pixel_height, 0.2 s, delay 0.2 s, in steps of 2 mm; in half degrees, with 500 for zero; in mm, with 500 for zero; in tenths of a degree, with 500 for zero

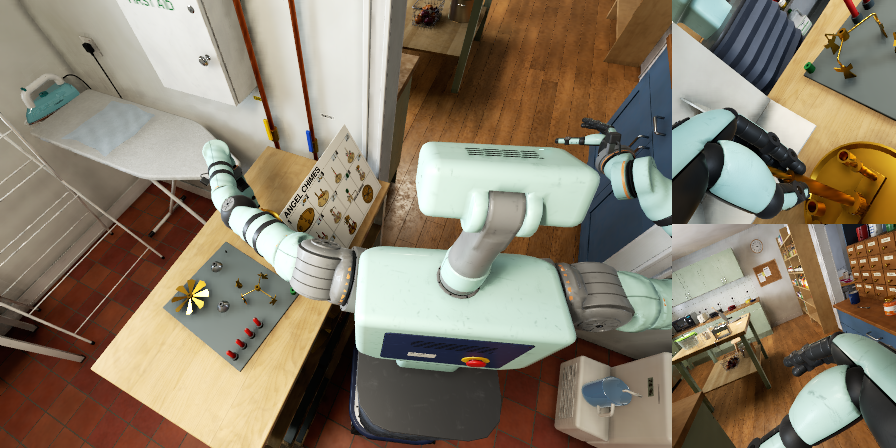R 535 570 617, -52 37 77, 82 -3 57, 81, tips 13 -10 103, 18 89 104, 3 90 105. L -340 873 656, 1 100 1, -76 0 65, 5, tips 13 -28 104, 20 -45 106, 5 -46 105. Base. Camera 1871, -5 83 55, 100 6 0

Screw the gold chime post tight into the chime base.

R572130651 L250206499499435501499t500501500i500499500m500499500 B500500500
